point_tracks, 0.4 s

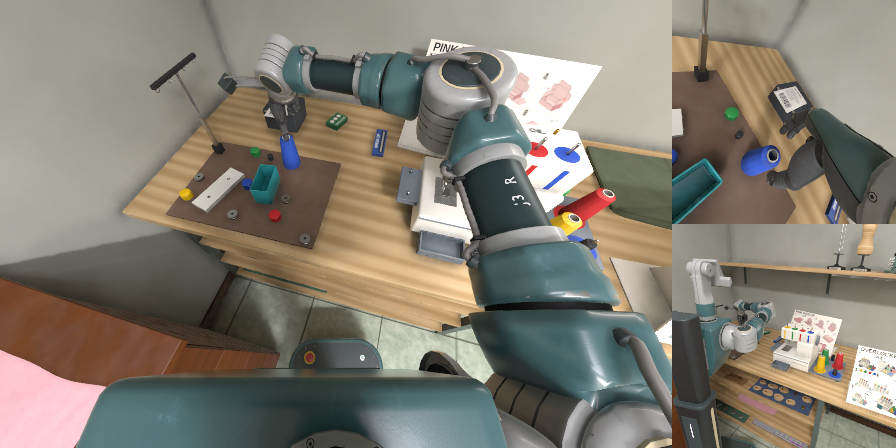R -147 -271 628, 0 52 86, -26 -83 50, 61, tips 15 9 125, 23 85 126, 6 85 125, -10 40 66, -21 39 59. Base. Head 0 59. Camera 541, 0 -51 -86
0: (272.4, 81.0, 0.525)
1: (284.8, 135.5, 0.608)
2: (280.7, 117.8, 0.648)
3: (0.015, 0.009, 0.125)
4: (0.023, 0.085, 0.126)
5: (0.006, 0.085, 0.125)
6: (-0.010, 0.040, 0.066)
7: (-0.021, 0.039, 0.059)
base: (0.000, 0.000, 0.000)
head: (-0.001, 1.027)

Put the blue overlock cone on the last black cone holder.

0: (273.2, 83.1, 0.529)
1: (285.3, 136.5, 0.612)
2: (281.4, 119.8, 0.651)
3: (0.015, 0.012, 0.125)
4: (0.023, 0.082, 0.126)
5: (0.006, 0.081, 0.125)
7: (-0.021, 0.040, 0.058)
